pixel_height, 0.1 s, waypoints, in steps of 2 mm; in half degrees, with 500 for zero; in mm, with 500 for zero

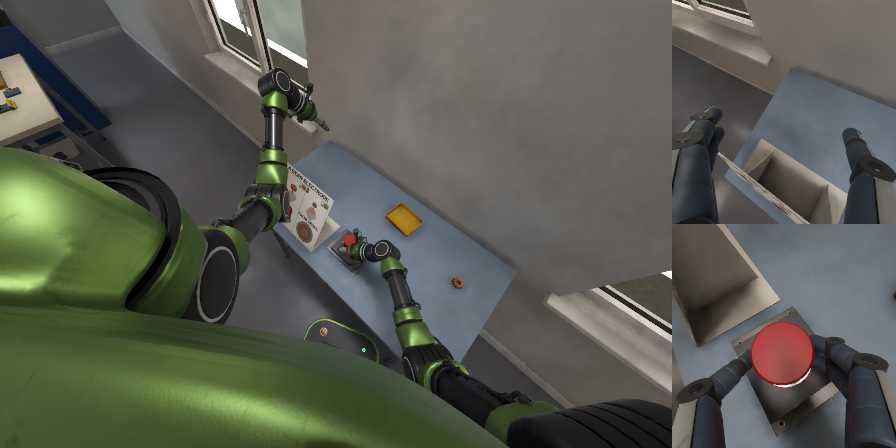R 64 887 397, -18 77 61, 96 0 29, 53, tips 0 -37 146, 12 33 147, -12 34 147. L -105 567 772, 2 80 60, 92 22 -32, 126, tips 0 75 145, 12 -74 147, -12 -74 147. Camera 1829, 0 87 48, 100 0 0

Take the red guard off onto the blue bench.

R350242471503500504481t500539485i500470490m500469490 L308120631
